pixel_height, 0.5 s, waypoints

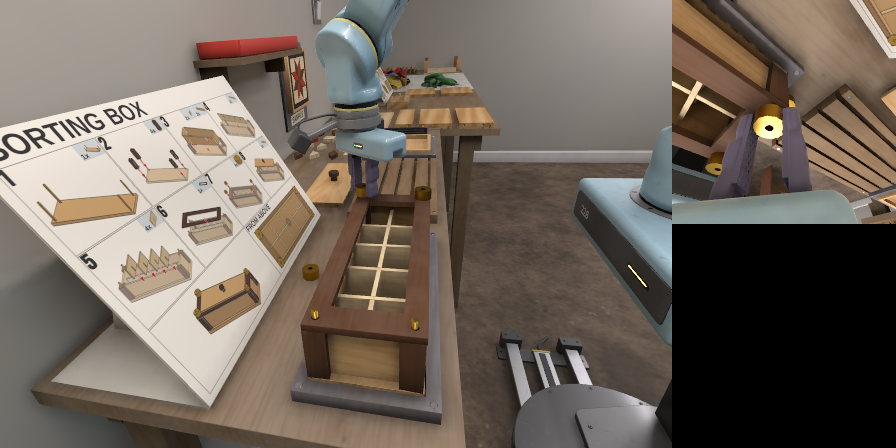R 21 210 540, 0 100 0, -66 0 75, 22. Base. Camera 297, -3 46 89, 100 7 0

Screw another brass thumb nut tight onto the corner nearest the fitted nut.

R363185083499587499478 B500500500
